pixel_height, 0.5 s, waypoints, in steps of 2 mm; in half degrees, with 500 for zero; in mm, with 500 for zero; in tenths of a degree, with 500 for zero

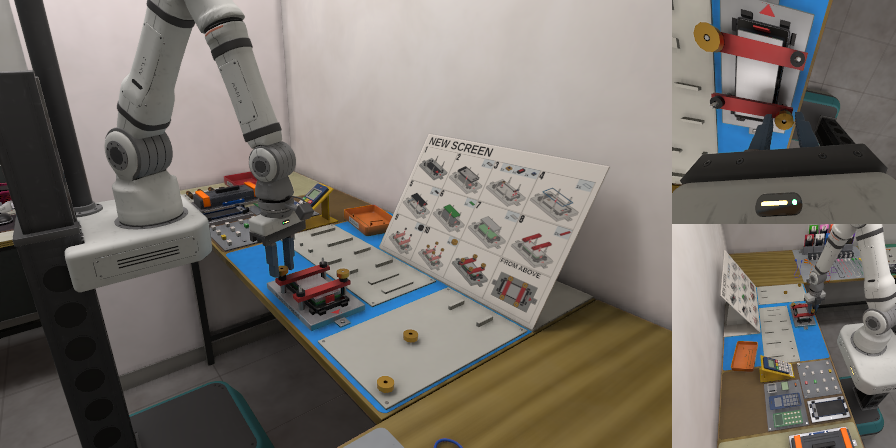R -126 411 809, 0 100 0, -64 0 -76, 31. Base. Camera 1305, -1 37 93, 100 3 0

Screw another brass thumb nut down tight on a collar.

R281266447500595500486 B500500500
